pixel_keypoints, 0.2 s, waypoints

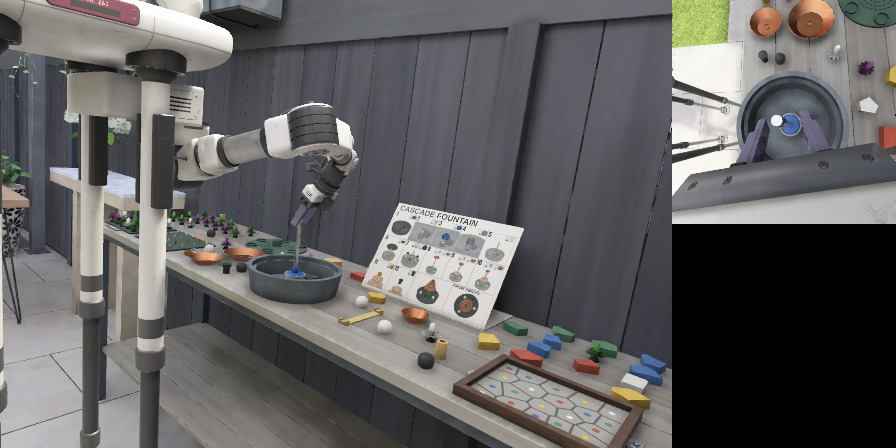R -100 -10 1366, -54 73 43, 53 -10 84, 44. Base. Camera 446, 11 -98 -17

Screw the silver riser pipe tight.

R483435512460490497469486502 B500500500
